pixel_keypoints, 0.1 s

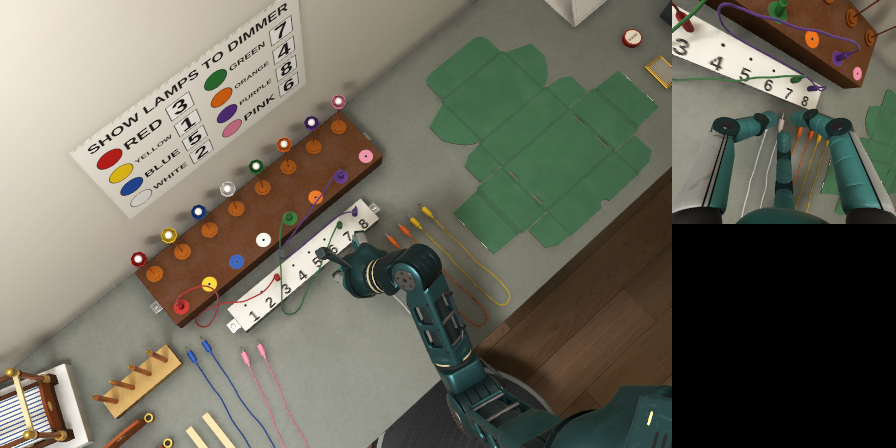R 42 60 1365, -13 -23 96, 82 -57 -2, 20, tips 0 -18 152, 15 9 152, -17 10 152. Base. Camera 2211, 0 -30 -96

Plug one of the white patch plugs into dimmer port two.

R549588510523563505535545505i500500499m500500500 B500500500
